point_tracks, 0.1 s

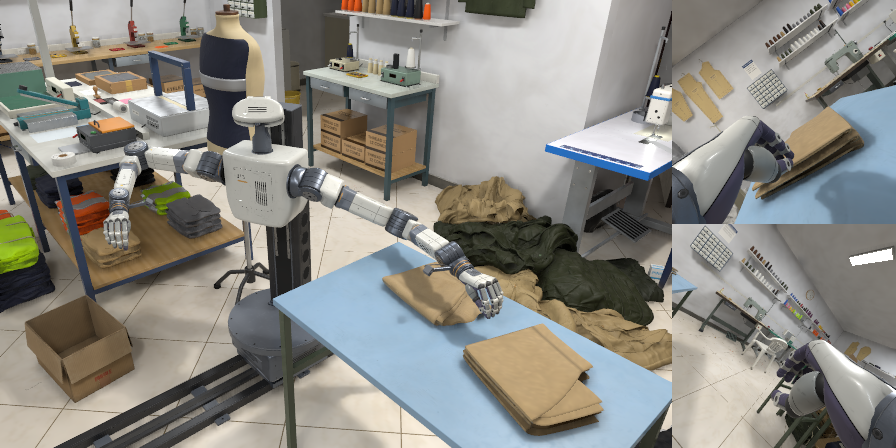R -709 71 1806, 19 95 -23, 21 -27 -94, 20, tips 15 29 124, 21 64 125, 4 65 125, -13 65 122, -27 67 109. L 428 252 1516, 30 93 -19, -33 29 90, 0, tips 15 -43 124, 22 -52 126, 4 -50 125, -13 -51 122, -27 -53 109. Base. Camera 1725, 0 -89 -46
0: (120.2, 210.3, 1.833)
1: (124.7, 245.6, 1.825)
2: (122.8, 242.8, 1.787)
3: (0.015, 0.029, 0.124)
4: (0.021, 0.064, 0.125)
5: (0.004, 0.065, 0.125)
6: (-0.013, 0.065, 0.122)
7: (-0.027, 0.067, 0.109)
10: (472.0, 272.0, 1.539)
11: (484.9, 313.0, 1.525)
12: (489.0, 312.0, 1.507)
13: (0.015, -0.043, 0.124)
14: (0.022, -0.052, 0.126)
15: (0.004, -0.050, 0.125)
16: (-0.013, -0.051, 0.122)
17: (-0.027, -0.053, 0.109)
base: (0.000, 0.000, 0.000)

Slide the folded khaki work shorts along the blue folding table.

0: (120.2, 210.3, 1.833)
1: (124.7, 245.5, 1.824)
2: (122.8, 242.8, 1.787)
3: (0.015, 0.030, 0.124)
5: (0.004, 0.064, 0.125)
10: (471.8, 272.6, 1.540)
11: (484.6, 313.5, 1.526)
12: (488.8, 312.6, 1.508)
13: (0.015, -0.046, 0.123)
14: (0.021, -0.050, 0.124)
base: (0.000, 0.000, -0.001)
